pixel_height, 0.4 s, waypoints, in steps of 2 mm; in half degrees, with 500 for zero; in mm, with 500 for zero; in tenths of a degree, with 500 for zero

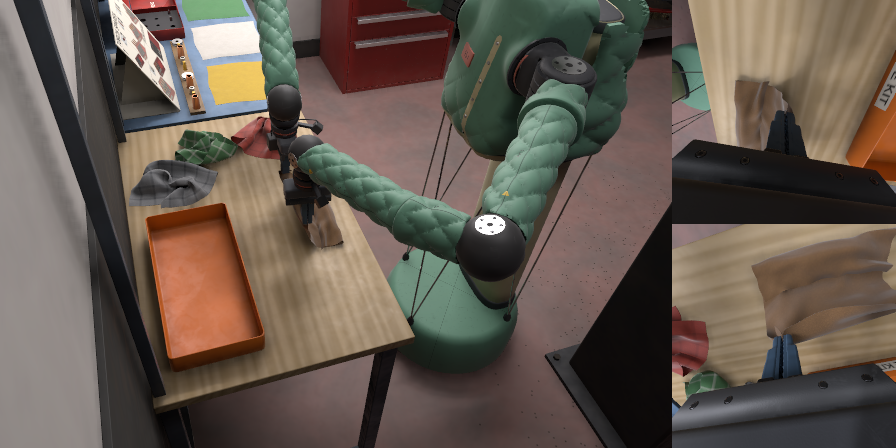R -84 1039 1210, 0 100 0, 31 0 -95, 2. L -18 1058 1042, 1 100 0, -98 1 -20, 2. Base. Camera 2011, 4 72 70, 100 -5 0

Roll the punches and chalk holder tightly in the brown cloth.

R290163491500501500499 L311213481499495500498 B500500500
